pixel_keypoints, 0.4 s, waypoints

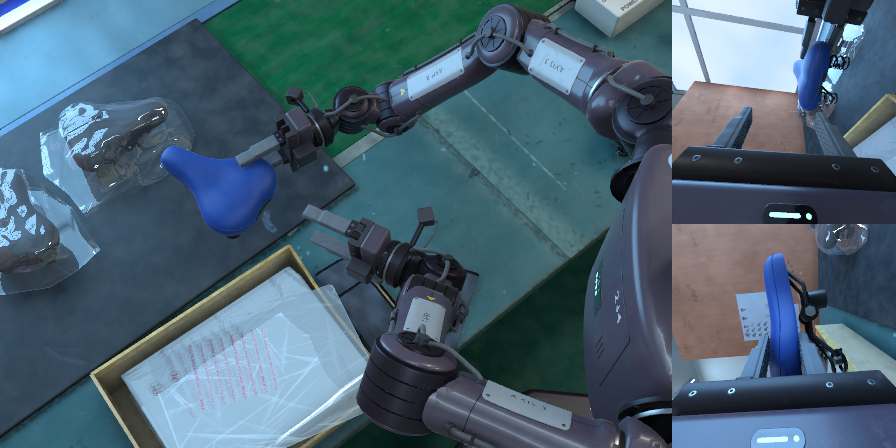R -151 -97 1501, -85 48 -21, 4 47 88, 33. L -30 4 1367, -86 -39 32, 12 46 88, 75. Camera 1500, -4 -48 -88

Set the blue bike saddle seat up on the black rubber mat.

R471364500408402502411423496 L548548503483520501477474502
